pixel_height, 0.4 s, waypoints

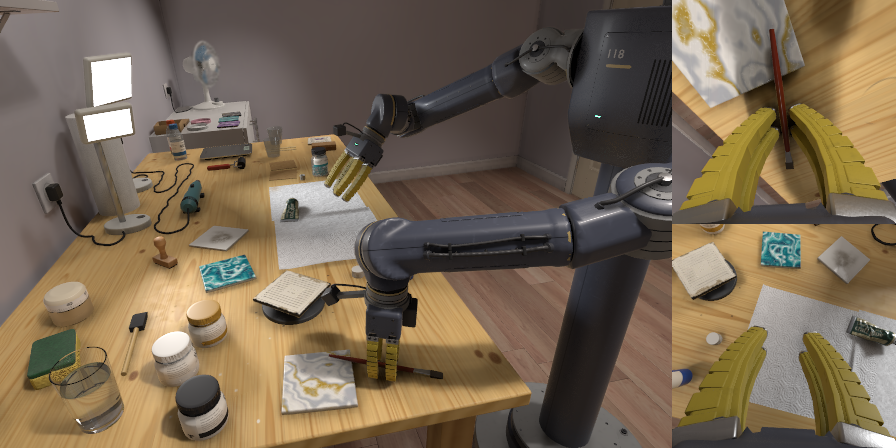R -22 391 970, -60 77 -22, -35 0 94, 45. L 51 537 513, -4 100 1, 22 0 97, 15. Camera 543, -3 45 89, 100 6 0

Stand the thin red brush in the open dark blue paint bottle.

R335191152500500500499 L383366006500500500485
